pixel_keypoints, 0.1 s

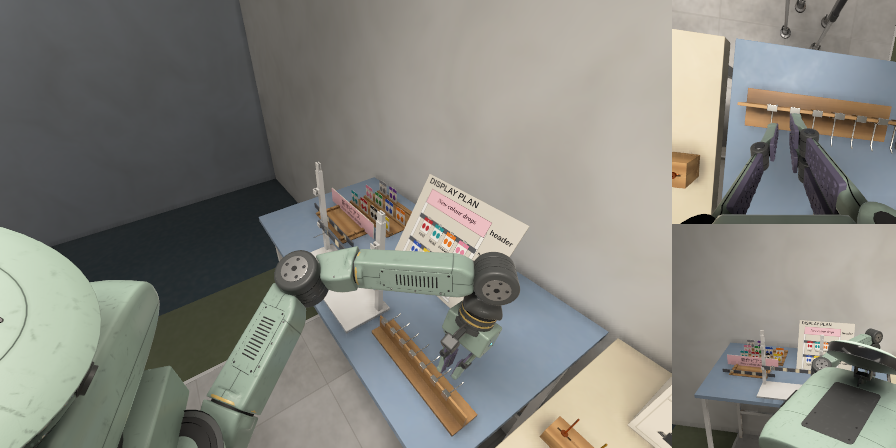R 246 302 641, -10 85 51, -60 -46 66, 14. Base. Camera 747, -7 -80 -60

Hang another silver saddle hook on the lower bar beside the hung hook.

R643669499629735498617714501 B500500500
